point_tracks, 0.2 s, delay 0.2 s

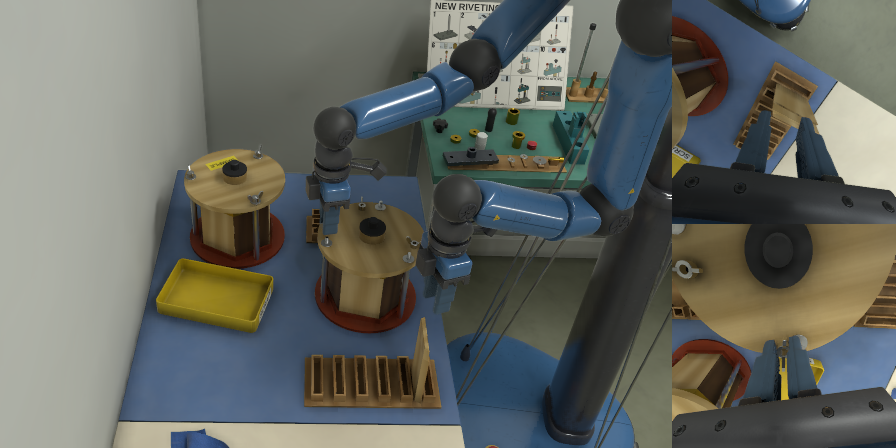R -14 1 1464, -5 76 64, 25 63 -73, 13. L 177 130 1307, -5 76 64, 34 62 -71, 30. Base. Camera 1149, 5 -76 -64
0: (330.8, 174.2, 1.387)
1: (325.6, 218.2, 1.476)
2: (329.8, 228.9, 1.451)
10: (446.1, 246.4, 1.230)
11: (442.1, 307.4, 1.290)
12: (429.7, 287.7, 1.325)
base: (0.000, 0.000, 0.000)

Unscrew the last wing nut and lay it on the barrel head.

0: (331.7, 172.9, 1.412)
1: (328.0, 218.3, 1.497)
2: (329.1, 224.7, 1.481)
10: (446.0, 246.2, 1.230)
11: (442.0, 307.2, 1.290)
12: (429.6, 287.6, 1.325)
